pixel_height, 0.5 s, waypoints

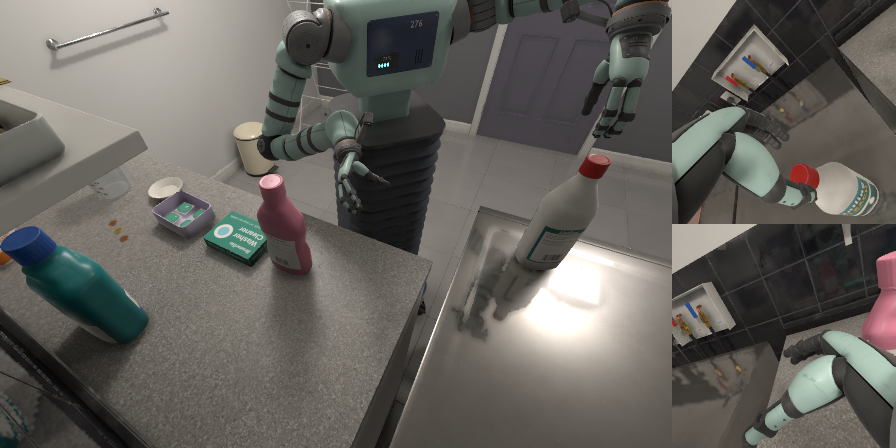R 51 440 508, 68 38 -63, -68 0 -73, 81, tips 13 -11 103, 18 88 105, 3 90 105. L 392 263 462, 0 100 0, 21 0 98, 56, tips 13 -5 105, 18 -74 106, 3 -74 105. Camera 644, -4 72 70, 100 6 0

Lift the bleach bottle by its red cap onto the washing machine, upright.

done
